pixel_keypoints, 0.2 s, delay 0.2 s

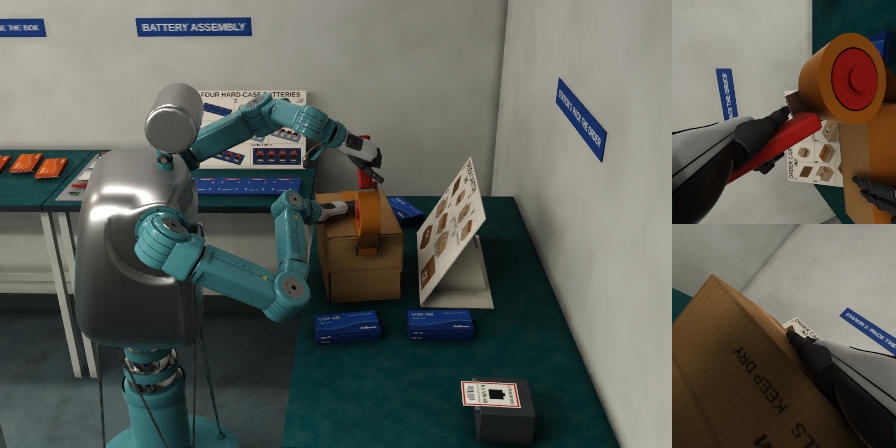R 28 24 2025, 40 70 60, 78 -60 19, 30, tips 55 104 74, 26 144 96, 4 154 102. L 84 -150 1871, 25 30 92, -95 -13 29, 0, tips 66 -96 79, 22 -43 77, 5 -43 70. Base. Camera 1066, -1 -90 -45

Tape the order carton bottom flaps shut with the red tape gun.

R493467503504521502514510501t500500501i500497503m501492508 L520375518526403517534403517t498500500i500501494m500498493
